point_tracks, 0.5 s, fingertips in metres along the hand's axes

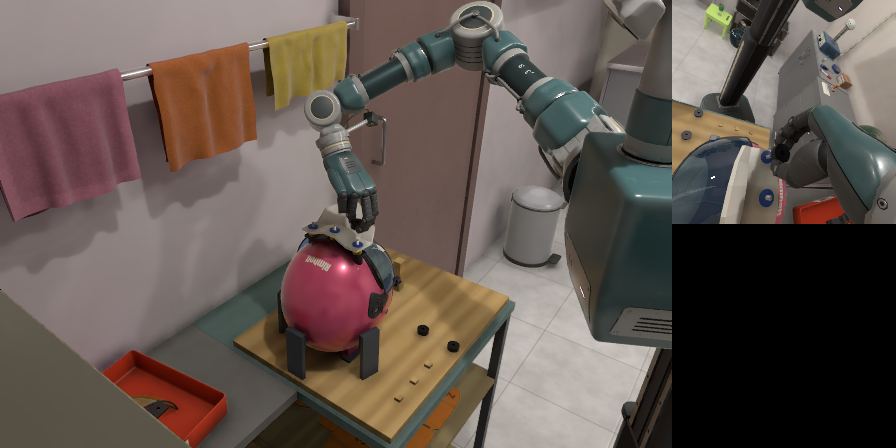R 43 -5 1062, -1 87 50, 54 42 -73, 19, tips 15 29 124, 24 63 125, 6 64 125, -10 43 56, -22 42 51. Base. Camera 1639, 0 -87 -50
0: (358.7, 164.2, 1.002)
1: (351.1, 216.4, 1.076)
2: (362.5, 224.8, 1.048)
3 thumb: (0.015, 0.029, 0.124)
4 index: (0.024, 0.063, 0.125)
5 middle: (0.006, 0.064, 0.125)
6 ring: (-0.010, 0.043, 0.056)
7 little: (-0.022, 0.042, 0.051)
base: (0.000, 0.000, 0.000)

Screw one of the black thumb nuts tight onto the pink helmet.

0: (358.9, 176.8, 1.013)
1: (353.5, 229.3, 1.082)
2: (360.5, 234.6, 1.064)
3 thumb: (0.016, 0.043, 0.120)
4 index: (0.022, 0.057, 0.123)
5 middle: (0.006, 0.057, 0.122)
6 ring: (-0.011, 0.042, 0.056)
7 little: (-0.021, 0.041, 0.051)
